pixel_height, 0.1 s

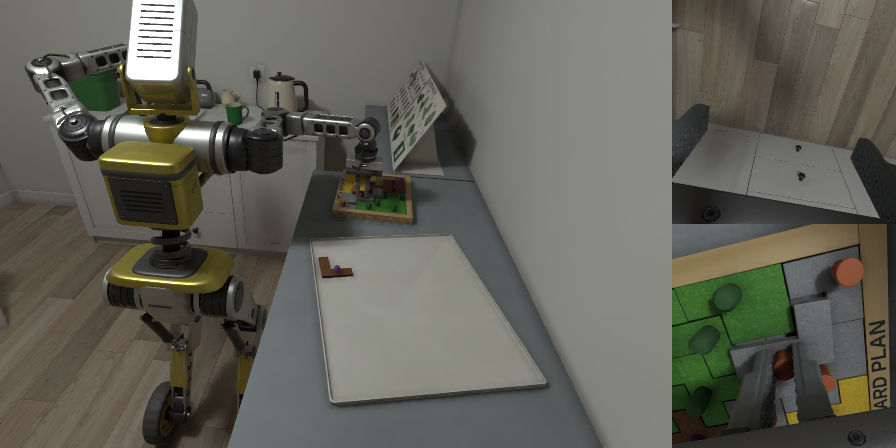R 109 596 1117, -1 100 1, -99 -1 12, 15. L -593 450 1362, 0 100 0, -100 0 9, 110. Base. Camera 644, 2 54 84, 100 -4 0

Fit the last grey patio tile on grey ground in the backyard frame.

R361193046502494503485 L157113195 B500500500
